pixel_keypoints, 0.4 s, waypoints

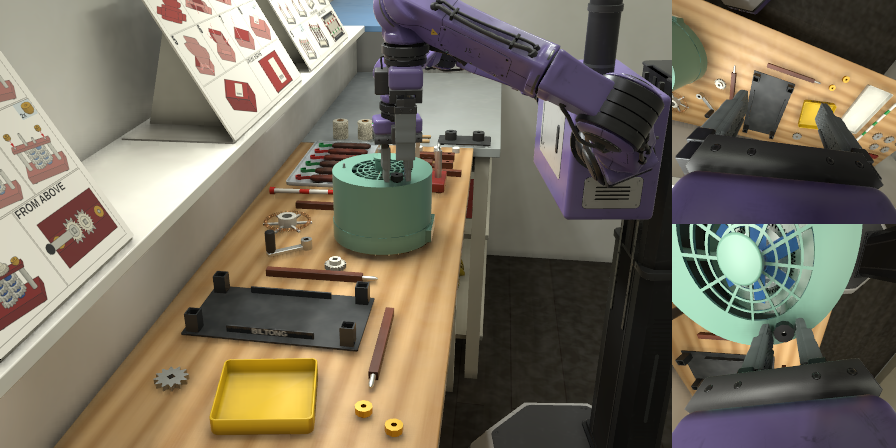R 125 -102 1486, 3 91 41, 100 -6 5, 33. L 107 -129 1131, 3 91 41, -6 41 -91, 94. Base. Camera 704, -3 -91 -41

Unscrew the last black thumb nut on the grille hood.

R560339500555425500564424500 L568261500 B500500500
